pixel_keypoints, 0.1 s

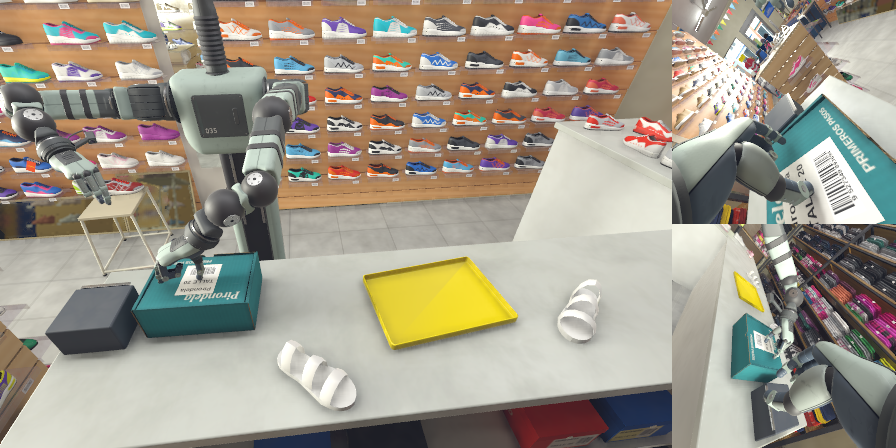R -518 -55 711, 23 86 46, 80 11 -60, 12, tips 12 22 105, 13 57 106, 6 36 63, -8 34 55. L -326 111 667, -14 82 56, 95 -4 30, 40, tips 13 -3 104, 12 -75 106, 6 -36 62, -8 -34 55. Base. Camera 586, -1 -81 -59

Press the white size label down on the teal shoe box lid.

R236384499265461502272463497t500500500i500500500m500500500r500500500 L335504492361572495326575491t501502501i500500500m500500500r500500500
